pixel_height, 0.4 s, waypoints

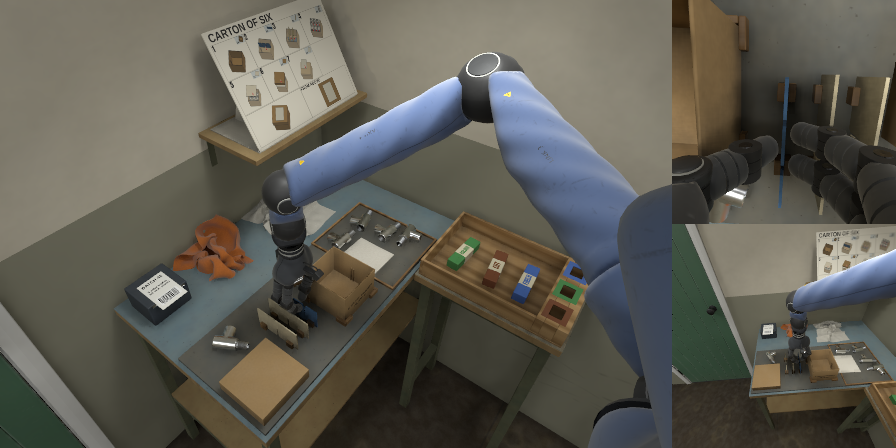R -100 908 731, 2 100 2, -62 3 -78, 9, tips 0 -17 176, 15 15 178, -15 15 178. Base. Camera 988, 0 67 75, 100 0 0

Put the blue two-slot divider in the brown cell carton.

R297300072500500500499t500500500i500500500m500500500 B500500500
